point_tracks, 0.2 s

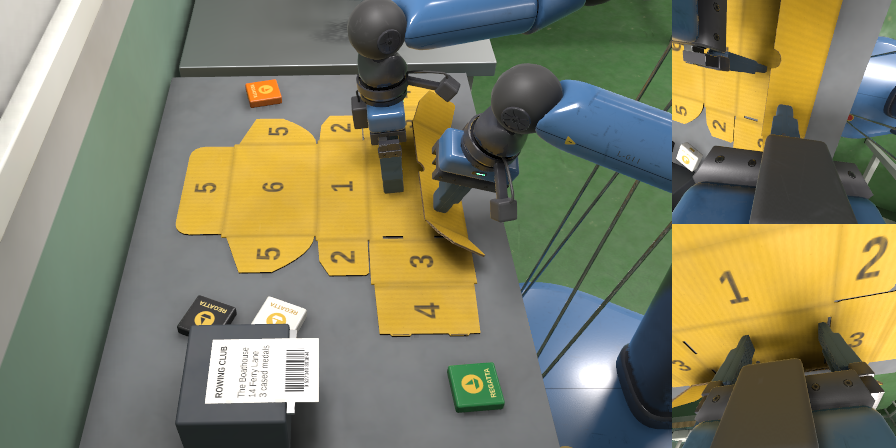R 82 -94 1036, 13 68 72, -1 -73 69, 93. L 145 -33 942, -27 46 85, 96 19 21, 0. Base. Camera 1504, -1 -69 -73
0: (383.0, 94.3, 0.950)
1: (392.4, 186.2, 0.997)
2: (387.3, 135.6, 1.075)
10: (482.3, 150.0, 0.841)
11: (448.9, 199.8, 0.945)
12: (435.2, 197.0, 0.940)
base: (0.000, 0.000, 0.000)

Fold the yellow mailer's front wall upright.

0: (381.8, 99.9, 0.956)
1: (392.7, 190.7, 1.004)
2: (387.1, 139.7, 1.082)
10: (477.7, 156.8, 0.849)
11: (446.5, 205.6, 0.953)
12: (432.8, 202.9, 0.949)
